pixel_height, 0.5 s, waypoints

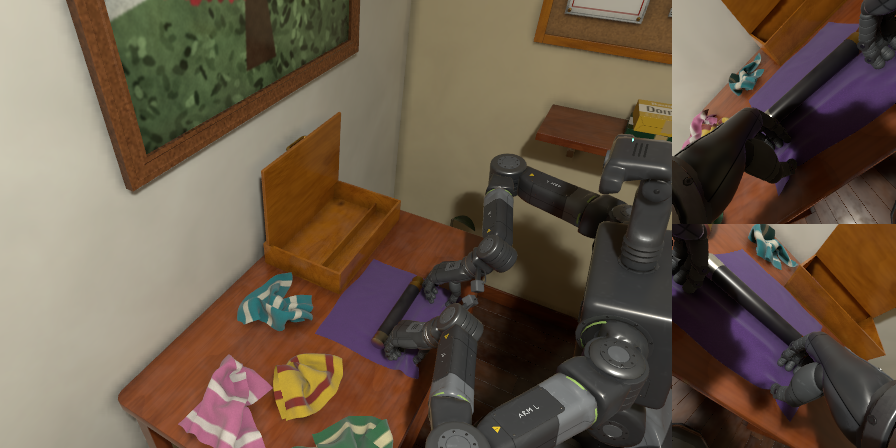R 278 967 896, -1 100 0, -91 -1 42, 28, tips 15 24 125, 21 67 125, 4 67 125, -13 67 122, -28 70 109. L 174 967 725, -1 100 1, 80 2 -61, 26, tips 15 -25 124, 21 -66 126, 4 -67 126, -12 -67 122, -28 -70 109. Camera 982, 0 62 78, 100 0 0

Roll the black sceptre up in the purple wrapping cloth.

R439300013501499500494t500507499i500497500m500499500r500497500l500495500 L407353014501501500474t502482495i499513497m500508497r500510500l501512500
